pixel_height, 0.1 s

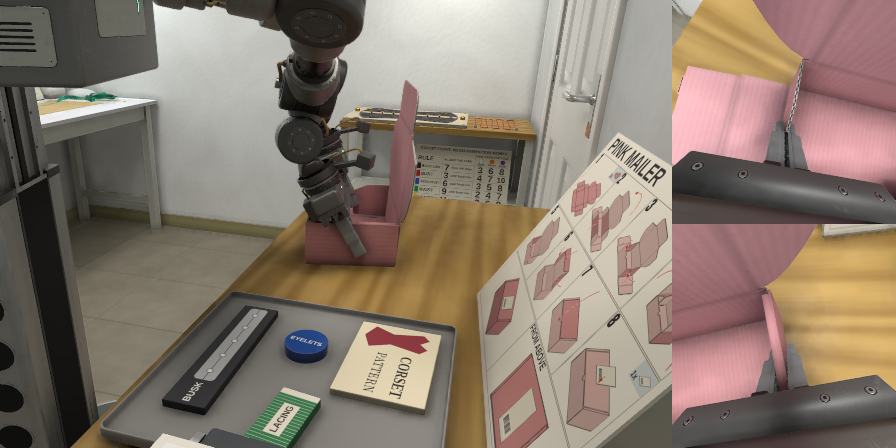R 47 348 825, 49 87 -1, -3 0 -100, 10. L 45 344 1070, 44 90 -1, -2 0 -100, 2. Base. Camera 383, 1 35 94, 100 -3 0

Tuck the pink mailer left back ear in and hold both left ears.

R358256016500500501499 L351207020500500502498 B500500500
